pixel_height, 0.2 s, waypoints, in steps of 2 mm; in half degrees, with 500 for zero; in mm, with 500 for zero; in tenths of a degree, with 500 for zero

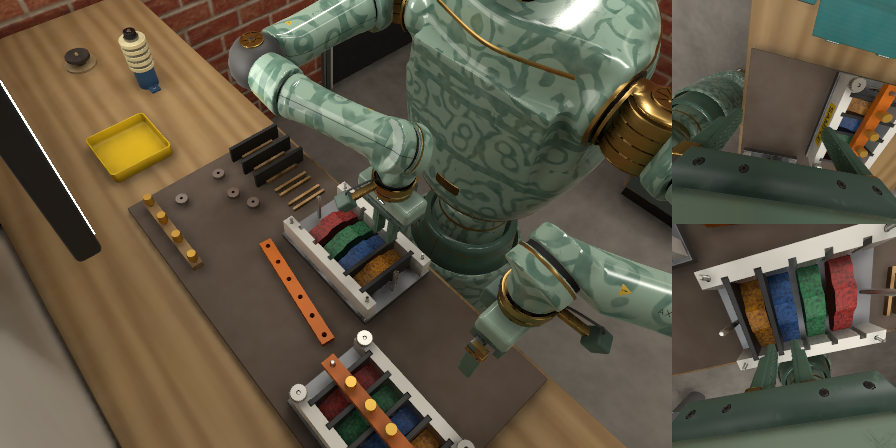R 91 697 471, 0 100 0, -64 -1 77, 20. L 227 641 248, 0 100 0, -77 0 -64, 110. Base. Camera 1597, 1 82 57, 100 -1 0

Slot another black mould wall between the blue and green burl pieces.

R370211454500500500500 L494339478 B500500500
